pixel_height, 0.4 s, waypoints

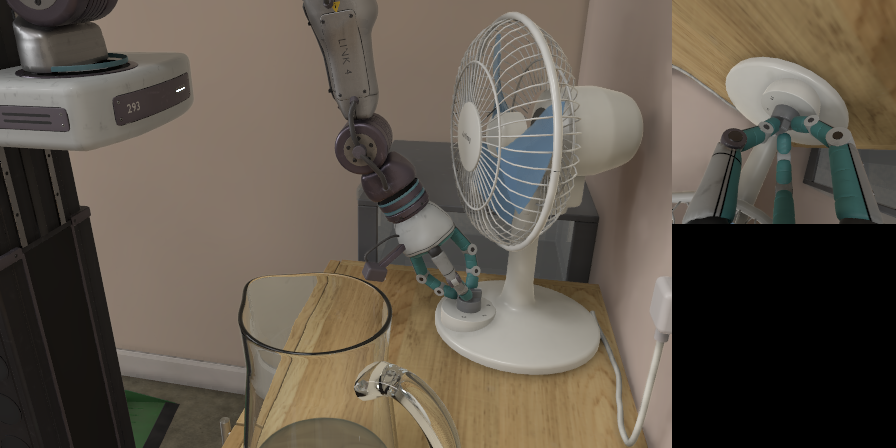R 156 383 669, 55 83 -11, 4 11 99, 12, tips 0 -11 123, 13 8 122, -10 6 123. Camera 447, -1 40 92, 100 2 0

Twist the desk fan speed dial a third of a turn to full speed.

R463287063521532495488t500514492i485491491m517490489
